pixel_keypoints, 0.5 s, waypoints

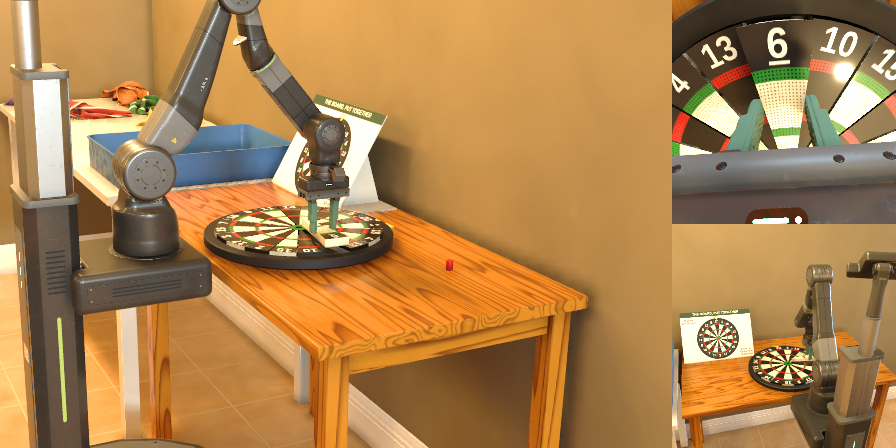R -30 6 2257, -3 96 28, -88 11 -46, 40. Base. Camera 700, 2 -96 -28

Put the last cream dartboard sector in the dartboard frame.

R487431501495503500477507502 B500500500
